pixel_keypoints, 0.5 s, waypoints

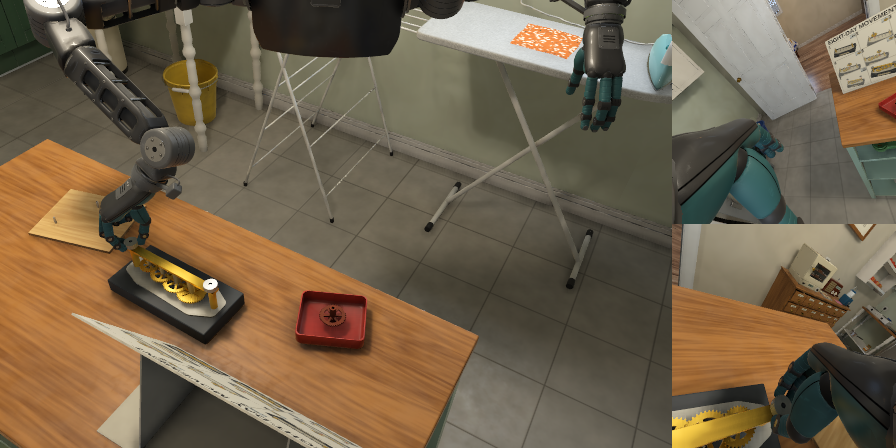R -401 34 1124, -3 73 68, -96 17 -23, 18, tips 14 30 124, 23 63 125, 6 63 124, -10 41 60. L 435 -211 1026, -3 73 68, 3 -68 73, 96, tips 15 12 123, 21 -106 124, 4 -106 125, -13 -107 122. Base. Camera 906, 3 -73 -68

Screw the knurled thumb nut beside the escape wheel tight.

R281455498298531489293520508t503517495i499493498m500494497r500502496 L764227500732298500750349500 B500500500
